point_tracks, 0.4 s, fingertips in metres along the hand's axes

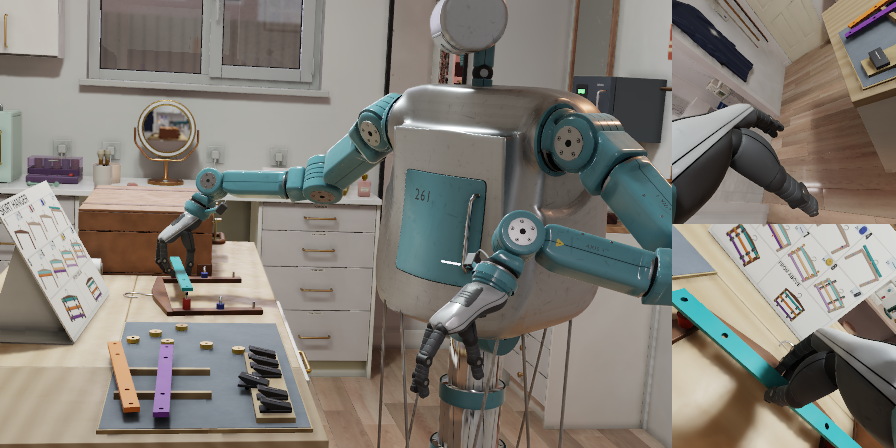R -373 111 2188, 8 99 14, -95 12 -28, 19, tips 16 25 126, 21 60 125, 5 60 124. L 159 216 1297, -5 99 15, 78 -6 63, 96, tips 15 12 123, 21 -106 124, 4 -106 125. Base. Camera 530, 5 -99 -15
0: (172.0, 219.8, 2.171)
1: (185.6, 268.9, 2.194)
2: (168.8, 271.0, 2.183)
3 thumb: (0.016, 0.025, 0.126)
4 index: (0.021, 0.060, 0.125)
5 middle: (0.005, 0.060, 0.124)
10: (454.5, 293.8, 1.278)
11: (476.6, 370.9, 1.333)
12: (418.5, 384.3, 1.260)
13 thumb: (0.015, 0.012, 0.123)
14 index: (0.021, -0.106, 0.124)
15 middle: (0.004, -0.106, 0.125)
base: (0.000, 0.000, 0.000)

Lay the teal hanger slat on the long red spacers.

0: (172.3, 221.2, 2.173)
1: (182.7, 270.6, 2.194)
2: (172.3, 272.0, 2.187)
3 thumb: (0.017, 0.035, 0.125)
4 index: (0.020, 0.054, 0.123)
5 middle: (0.005, 0.055, 0.122)
10: (454.7, 293.6, 1.278)
11: (476.7, 370.7, 1.333)
12: (418.7, 384.1, 1.260)
